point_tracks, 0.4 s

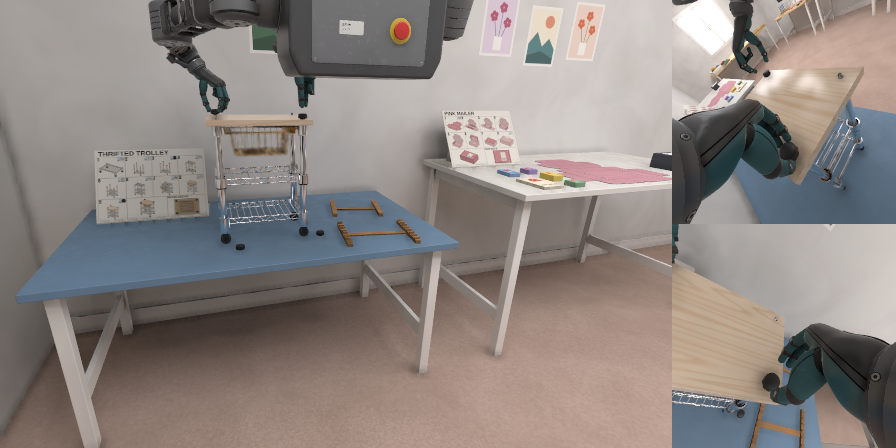R -111 -402 1255, -2 94 35, 0 -35 94, 42, tips 14 19 125, 24 75 125, 6 75 125, -10 40 66. L -434 -413 1349, -1 94 35, -98 -8 20, 29, tips 14 -24 124, 24 -69 126, 5 -68 126, -10 -43 56. Base. Camera 529, 2 -94 -34
0: (301.1, 62.8, 1.213)
1: (300.8, 102.4, 1.226)
2: (302.3, 101.6, 1.284)
3: (0.014, 0.019, 0.125)
4: (0.024, 0.075, 0.125)
5: (0.006, 0.075, 0.125)
6: (-0.010, 0.040, 0.066)
10: (209.8, 71.1, 1.307)
11: (207.1, 107.1, 1.354)
12: (219.7, 107.4, 1.344)
13: (0.014, -0.024, 0.124)
14: (0.024, -0.069, 0.126)
15: (0.005, -0.068, 0.126)
16: (-0.010, -0.043, 0.056)
base: (0.000, 0.000, 0.000)

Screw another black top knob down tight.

0: (301.1, 62.8, 1.213)
1: (300.8, 102.5, 1.225)
2: (302.3, 101.6, 1.283)
3: (0.015, 0.018, 0.124)
5: (0.006, 0.076, 0.125)
10: (209.3, 70.8, 1.307)
11: (204.9, 107.3, 1.332)
12: (220.7, 106.8, 1.365)
13: (0.014, -0.020, 0.124)
14: (0.024, -0.074, 0.126)
15: (0.006, -0.073, 0.125)
16: (-0.010, -0.041, 0.065)
